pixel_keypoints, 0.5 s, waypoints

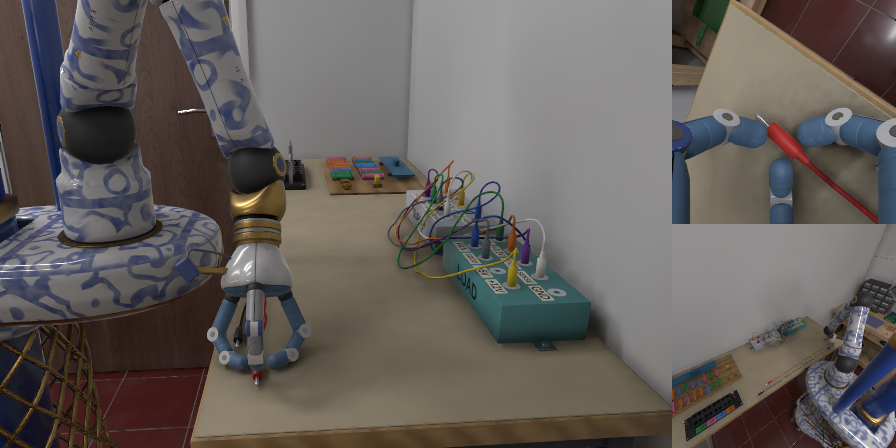R -92 172 632, 4 97 -25, -7 26 96, 26, tips 0 -22 132, 19 8 132, -19 8 131. Base. Camera 1215, 0 -95 -31

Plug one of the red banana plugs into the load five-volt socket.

R421570501421720511423719490t500508500i493499500m506499501 B500500500
